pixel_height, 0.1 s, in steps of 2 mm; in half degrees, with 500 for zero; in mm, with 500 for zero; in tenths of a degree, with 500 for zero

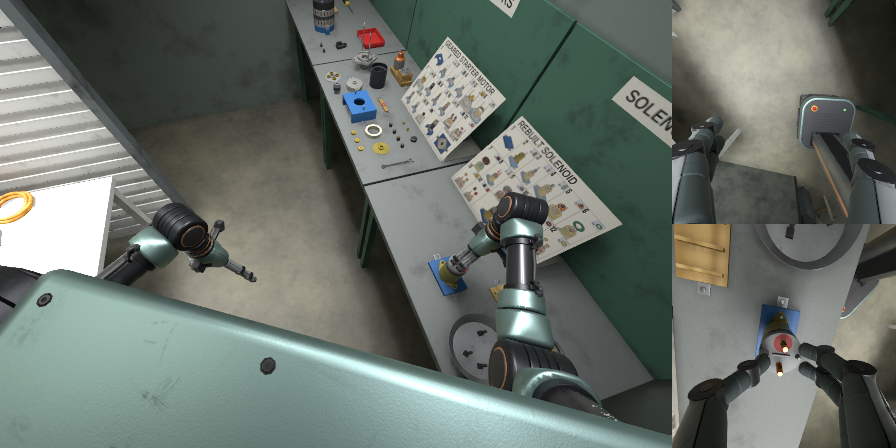R 362 719 301, -11 99 -6, -86 -12 -50, 30, tips 0 -23 145, 12 24 147, -12 24 147. L -288 681 255, 0 100 0, 97 0 -25, 126, tips 0 75 145, 12 -74 147, -12 -74 147. Base. Camera 1660, 0 86 50, 100 0 0

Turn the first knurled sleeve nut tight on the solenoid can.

R462258468500547500502t500498501i500500500m500500500 L224270490 B500500500
